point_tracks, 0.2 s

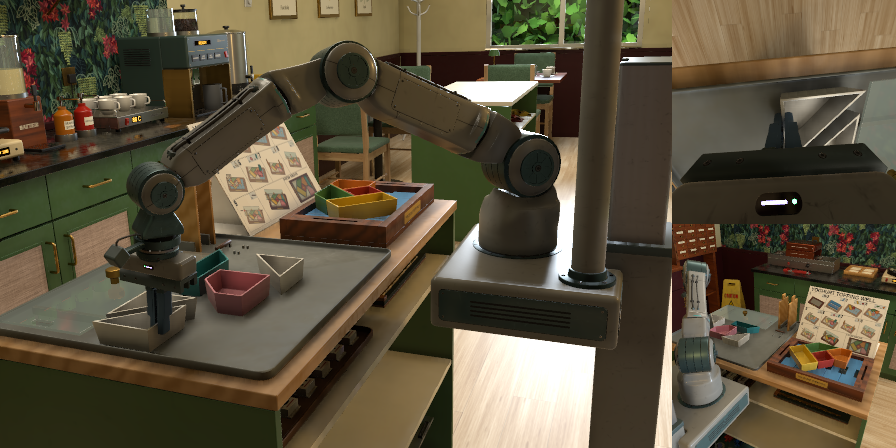R -279 159 1117, -5 95 32, -93 -16 34, 3. Base. Camera 493, -4 -96 -28
0: (156.8, 252.7, 1.079)
1: (165.2, 325.0, 1.113)
2: (153.1, 322.0, 1.121)
base: (0.000, 0.000, 0.000)

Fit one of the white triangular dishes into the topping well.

0: (157.1, 251.6, 1.079)
1: (164.8, 323.8, 1.113)
2: (154.2, 321.1, 1.120)
